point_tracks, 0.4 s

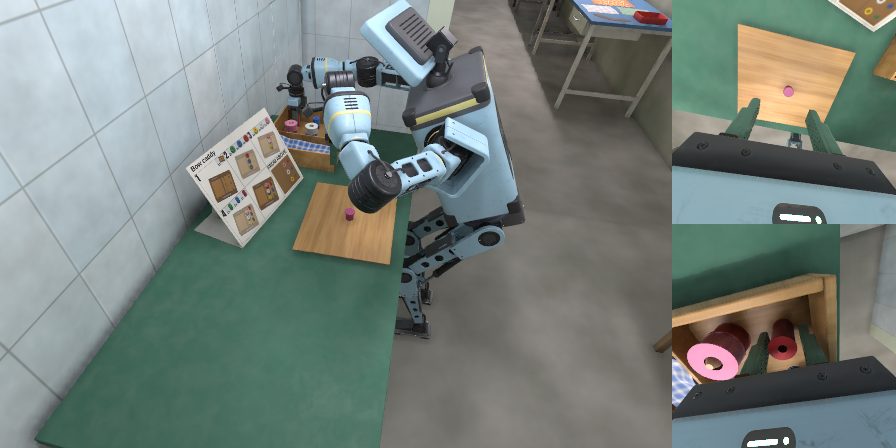R -180 -481 1787, -4 73 68, 23 -65 72, 40. L 1 -207 1142, -4 73 68, 21 -66 72, 65. Base. Camera 912, 3 -73 -68
0: (295.3, 93.9, 1.706)
1: (294.1, 121.9, 1.765)
2: (298.0, 115.9, 1.809)
10: (337.0, 115.5, 1.060)
11: (338.3, 145.6, 1.172)
12: (332.3, 160.7, 1.111)
base: (0.000, 0.000, 0.000)

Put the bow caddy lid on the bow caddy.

0: (295.1, 87.3, 1.686)
1: (293.9, 115.9, 1.745)
2: (297.9, 110.0, 1.789)
10: (337.1, 115.5, 1.060)
11: (338.3, 145.6, 1.172)
12: (332.3, 160.7, 1.111)
